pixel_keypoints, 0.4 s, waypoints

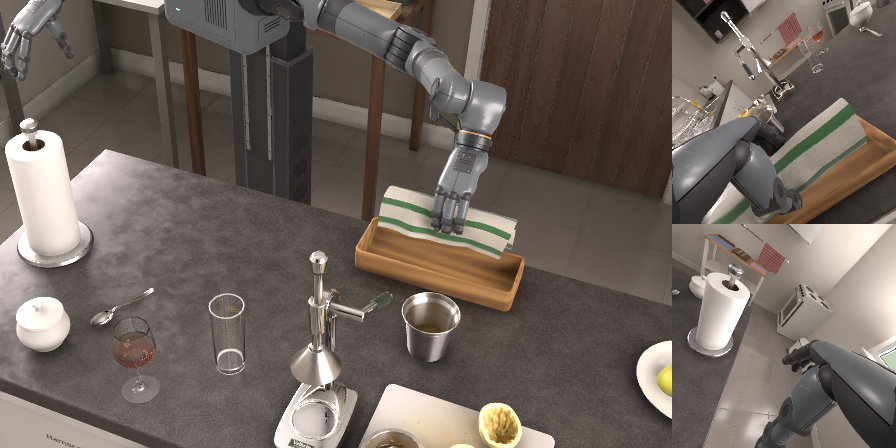R -595 -328 1780, -3 77 63, -69 44 -58, 96, tips 17 -13 122, 29 106 123, 6 107 125, -18 107 121. L 208 -14 1642, -3 78 63, 37 -57 73, 50, tips 14 -9 123, 26 -76 125, 6 -76 125, -15 -76 121. Camera 1149, 3 -77 -63

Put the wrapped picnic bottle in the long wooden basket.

R198177500233245500184273500 L617407500613473496605498503t506457489i498524494m500514496r500504499
